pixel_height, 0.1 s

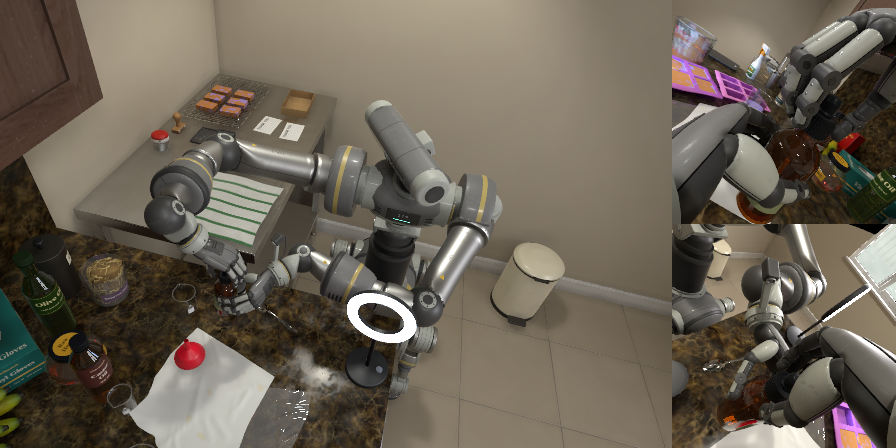R -168 757 621, 0 100 0, 100 0 -1, 39, tips 12 13 105, 18 65 106, 3 65 105, -10 65 102, -23 68 92. L -174 813 614, -98 21 -4, -3 4 100, 41, tips 12 -10 104, 18 -63 105, 3 -65 106, -10 -65 102, -23 -61 91. Camera 969, 7 68 73, 100 -10 0

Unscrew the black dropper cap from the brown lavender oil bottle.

R225273213500548500499t500500500i500500500m500500500r500500500l500500500 L223291157500500500485t504453481i499524493m501515496r500505499l500503500
